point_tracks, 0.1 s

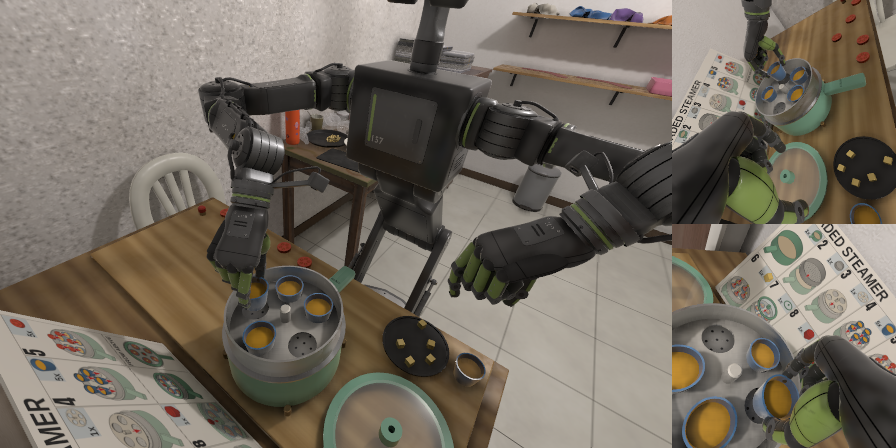R -138 107 507, -7 81 59, -17 57 -81, 28, tips 15 17 124, 15 75 125, 7 45 63, -10 42 56, -22 42 51. L 203 96 422, -9 81 58, 99 14 -4, 39, tips 15 -10 124, 15 -84 125, 6 -43 74, -10 -40 66, -21 -39 59. Base. Camera 1378, 8 -80 -59
0: (244.8, 230.1, 0.437)
1: (257.3, 277.2, 0.527)
2: (246.3, 298.5, 0.488)
3: (0.015, 0.017, 0.124)
4: (0.015, 0.075, 0.125)
5: (0.007, 0.045, 0.063)
6: (-0.010, 0.042, 0.056)
7: (-0.022, 0.042, 0.051)
10: (520.4, 222.0, 0.352)
11: (503.4, 295.6, 0.421)
12: (460.5, 289.2, 0.423)
13: (0.015, -0.010, 0.124)
14: (0.015, -0.084, 0.125)
15: (0.006, -0.043, 0.074)
16: (-0.010, -0.040, 0.066)
17: (-0.021, -0.039, 0.059)
base: (0.000, 0.000, 0.000)

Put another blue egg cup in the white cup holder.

0: (246.6, 242.6, 0.451)
1: (256.4, 289.5, 0.535)
2: (249.0, 304.1, 0.509)
3: (0.016, 0.030, 0.122)
4: (0.016, 0.063, 0.123)
6: (-0.011, 0.042, 0.057)
7: (-0.021, 0.041, 0.052)
10: (520.0, 221.7, 0.352)
11: (503.2, 295.3, 0.421)
12: (460.3, 289.0, 0.423)
16: (-0.010, -0.041, 0.066)
